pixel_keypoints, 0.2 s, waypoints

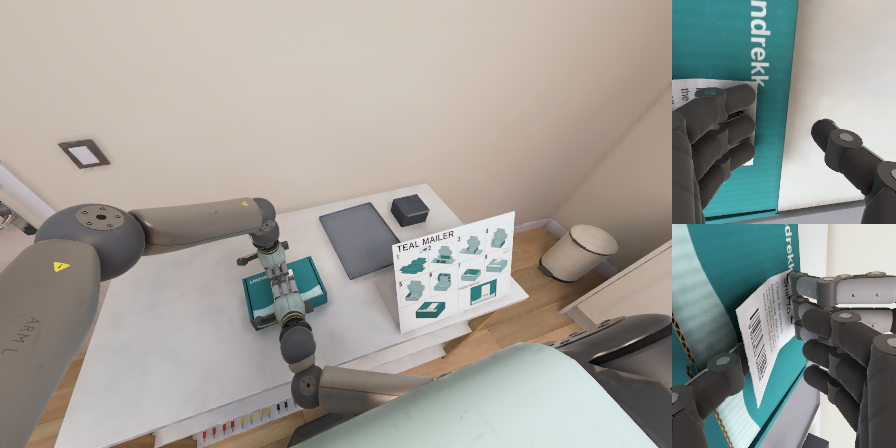R -152 199 749, -30 -27 91, -16 -93 -33, 31, tips 0 -28 145, 23 21 147, 0 21 147, -23 21 147. L -202 138 826, -8 52 85, -39 -80 46, 39, tips 0 29 145, 23 -28 146, 0 -28 146, -23 -28 146. Base. Head -20 47. Camera 1597, 0 -68 -73

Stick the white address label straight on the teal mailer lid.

R457638488452611487449593491t500504499i500500500m500499500r500500500 L434540504436550506442577500t500500500i500495501m500496501r500497501 B500499500
